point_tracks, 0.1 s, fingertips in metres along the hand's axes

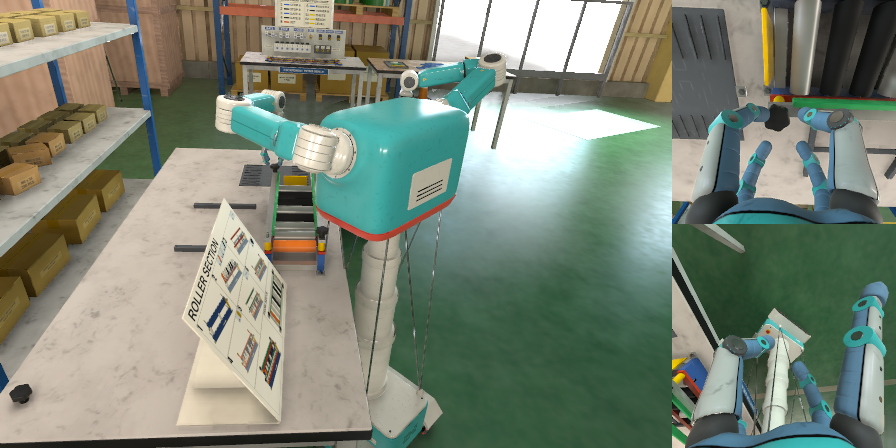R 256 -346 1689, -7 87 49, 63 42 -65, 32, tips 0 -23 123, 92 0 112, 0 23 123, -94 0 111. L -225 -232 1552, -5 86 50, 78 35 -52, 45, tips 0 29 123, 30 0 123, 0 -29 123, -29 0 123. Base. Camera 1586, 6 -87 -49
0: (404.4, 105.0, 1.630)
1: (395.1, 133.6, 1.706)
2: (404.7, 137.3, 1.673)
3 thumb: (0.000, -0.023, 0.123)
4 index: (0.092, 0.000, 0.112)
5 middle: (0.000, 0.023, 0.123)
6 ring: (-0.094, 0.000, 0.111)
10: (272.2, 126.8, 1.492)
11: (279.4, 161.5, 1.535)
12: (266.7, 156.7, 1.569)
13 thumb: (0.000, 0.029, 0.123)
14 index: (0.030, 0.000, 0.123)
15 middle: (0.000, -0.029, 0.123)
16 ring: (-0.029, 0.000, 0.123)
base: (0.000, 0.000, 0.000)

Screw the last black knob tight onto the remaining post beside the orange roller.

0: (404.4, 104.9, 1.630)
1: (395.0, 133.6, 1.706)
2: (404.7, 137.3, 1.672)
3 thumb: (0.000, -0.022, 0.123)
4 index: (0.096, 0.000, 0.108)
6 ring: (-0.097, 0.000, 0.108)
10: (265.1, 128.6, 1.448)
11: (273.5, 163.9, 1.494)
12: (258.9, 159.6, 1.522)
15 middle: (0.000, -0.030, 0.123)
16 ring: (-0.030, 0.000, 0.123)
